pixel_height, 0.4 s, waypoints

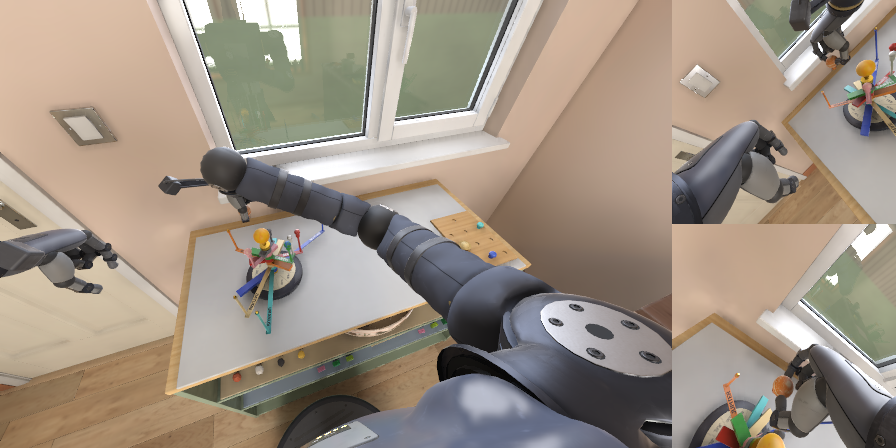R -235 403 433, 0 100 2, -29 -2 96, 16, tips 17 25 107, 17 66 108, 7 45 62, -10 42 56, -22 42 51. L -423 355 216, 0 100 2, 11 2 -99, 20, tips 15 -22 125, 15 -72 126, 6 -43 74, -10 -40 66, -21 -39 60. Base. Head -26 46. Camera 625, 0 72 70, 100 0 0

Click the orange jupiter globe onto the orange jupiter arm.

R230223194500500501485t500507497i501491496m500499501r500500500l500500500 L101274270500500500501t500501500i500500500m500500500r500500500l500500500 E499500
